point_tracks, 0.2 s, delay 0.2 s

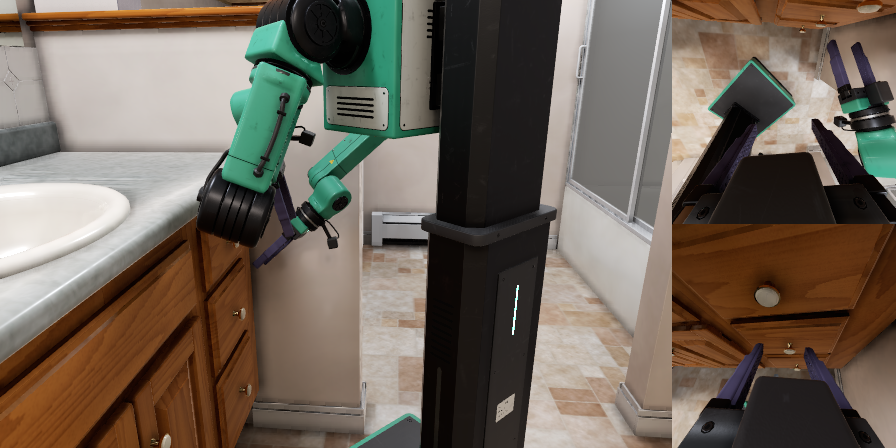R -172 87 1173, -73 67 12, 12 -5 99, 60. L -92 -6 981, 25 89 38, -3 -38 92, 80. Camera 638, -2 -95 -30
0: (298.5, 225.7, 1.159)
1: (257.0, 262.0, 1.134)
2: (266.1, 257.9, 1.213)
10: (270.3, 162.9, 0.936)
11: (290.0, 210.9, 1.027)
12: (286.9, 230.2, 0.935)

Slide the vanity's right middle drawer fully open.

0: (299.7, 241.9, 1.170)
1: (258.7, 278.2, 1.145)
2: (267.6, 273.1, 1.224)
10: (271.5, 183.9, 0.947)
11: (290.8, 229.5, 1.039)
12: (287.9, 250.3, 0.946)
